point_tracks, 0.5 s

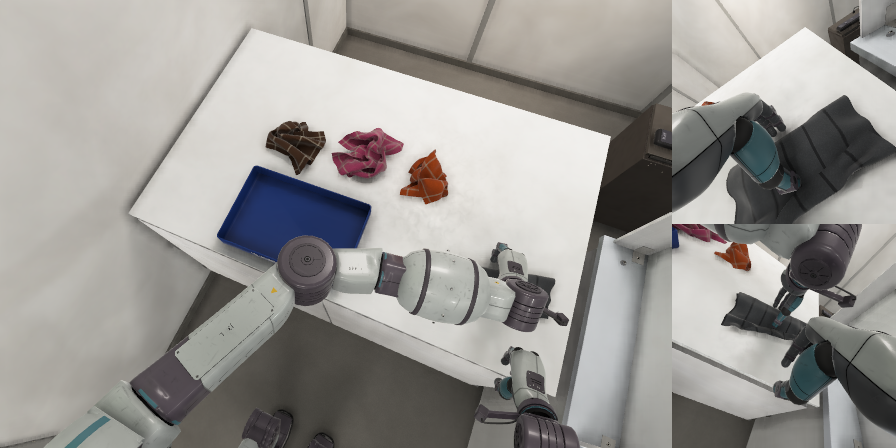R 389 342 873, 4 35 93, 45 -84 30, 16, tips 21 33 153, 23 83 155, 9 54 93. L 437 145 1013, 4 36 93, -26 90 -34, 84, tips 21 -6 153, 30 -110 155, 6 -110 154. Base. Camera 1847, -4 -36 -93
0: (525.5, 371.5, 0.761)
1: (500.5, 378.3, 0.868)
2: (505.3, 363.4, 0.878)
3: (0.021, 0.033, 0.153)
4: (0.023, 0.083, 0.155)
5: (0.009, 0.054, 0.093)
10: (516.1, 265.7, 0.901)
11: (495.3, 295.7, 0.996)
12: (499.9, 258.8, 1.031)
13: (0.021, -0.006, 0.153)
14: (0.030, -0.110, 0.155)
15: (0.006, -0.110, 0.154)
base: (0.000, 0.000, 0.000)

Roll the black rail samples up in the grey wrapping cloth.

0: (525.6, 371.5, 0.761)
1: (500.7, 378.3, 0.868)
2: (505.5, 363.4, 0.878)
3: (0.022, 0.032, 0.153)
4: (0.023, 0.084, 0.155)
10: (515.5, 266.0, 0.904)
11: (495.1, 294.3, 1.000)
12: (499.3, 260.6, 1.032)
13: (0.021, -0.011, 0.153)
14: (0.030, -0.106, 0.155)
15: (0.006, -0.105, 0.154)
